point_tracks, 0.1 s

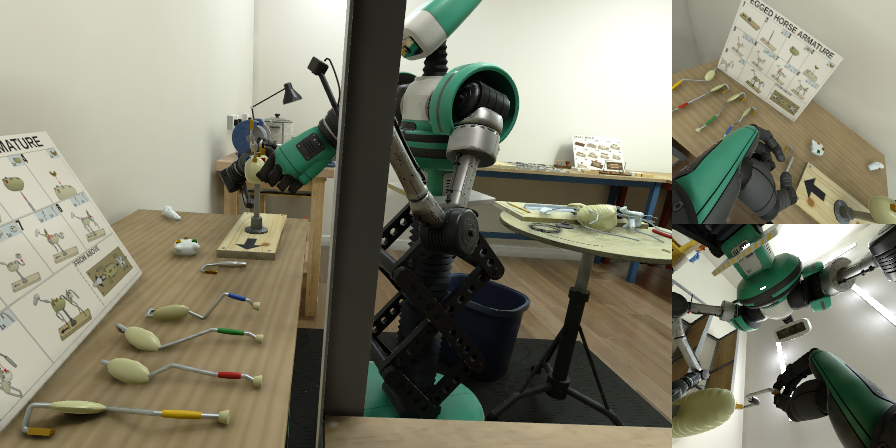R -200 -211 1179, 17 -22 -96, 88 -40 25, 0, tips 15 40 124, 24 54 126, 6 49 123, -10 43 56, -22 42 51. L -110 -92 793, -43 33 84, 68 -49 54, 7, tips 17 -31 106, 18 -63 108, 7 -44 74, -10 -40 66, -21 -39 59. Base. Camera 1190, 7 -96 -26
0: (262.7, 162.3, 1.295)
1: (259.4, 148.0, 1.177)
2: (266.1, 145.4, 1.182)
3: (0.015, 0.040, 0.124)
4: (0.024, 0.054, 0.126)
5: (0.006, 0.049, 0.123)
6: (-0.010, 0.043, 0.056)
7: (-0.022, 0.042, 0.051)
10: (299.1, 142.2, 0.693)
11: (281.3, 170.5, 0.801)
12: (270.2, 176.7, 0.786)
13: (0.017, -0.031, 0.106)
14: (0.018, -0.063, 0.108)
15: (0.007, -0.044, 0.074)
16: (-0.010, -0.040, 0.066)
17: (-0.021, -0.039, 0.059)
base: (0.000, 0.000, 0.000)

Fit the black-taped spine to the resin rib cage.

0: (262.6, 162.3, 1.296)
1: (259.3, 148.6, 1.178)
2: (266.0, 146.0, 1.183)
3: (0.019, 0.050, 0.120)
4: (0.021, 0.043, 0.121)
5: (0.006, 0.048, 0.122)
7: (-0.021, 0.042, 0.051)
15: (0.007, -0.044, 0.073)
17: (-0.021, -0.039, 0.060)
